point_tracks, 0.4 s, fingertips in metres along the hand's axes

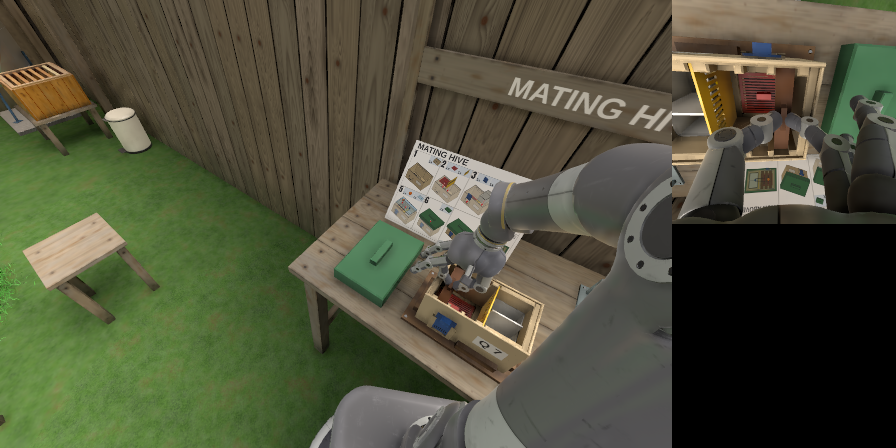R 302 146 713, -7 63 77, -79 -51 35, 2, tips 0 -14 175, 30 95 177, 0 11 178, -30 95 176. Base. Head 9 47. Camera 1566, 0 -68 -73
0: (473.9, 254.3, 0.621)
1: (456.7, 282.5, 0.709)
2: (448.6, 277.4, 0.717)
3 thumb: (0.000, -0.014, 0.175)
4 index: (0.030, 0.095, 0.177)
5 middle: (0.000, 0.011, 0.178)
6 ring: (-0.030, 0.095, 0.176)
base: (0.000, 0.000, 0.000)
head: (0.157, 0.819)

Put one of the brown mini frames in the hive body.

0: (473.6, 254.4, 0.621)
1: (457.2, 283.0, 0.709)
2: (447.6, 277.1, 0.718)
3 thumb: (0.000, -0.020, 0.174)
5 middle: (0.000, 0.010, 0.178)
head: (0.156, 0.817)
